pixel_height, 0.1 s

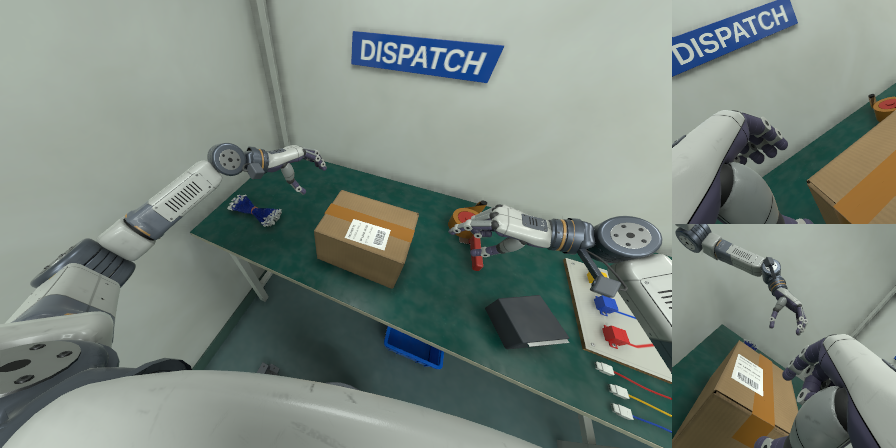R 290 409 292, -52 82 24, -74 -57 34, 41, tips 15 8 124, 15 85 126, 6 44 74, -10 40 66, -21 39 59. L -68 402 507, 53 84 10, -62 47 -63, 73, tips 15 -3 124, 21 -91 125, 4 -91 126, -13 -91 122, -27 -92 108. Base. Camera 663, 0 77 64, 100 0 0

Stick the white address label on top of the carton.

done
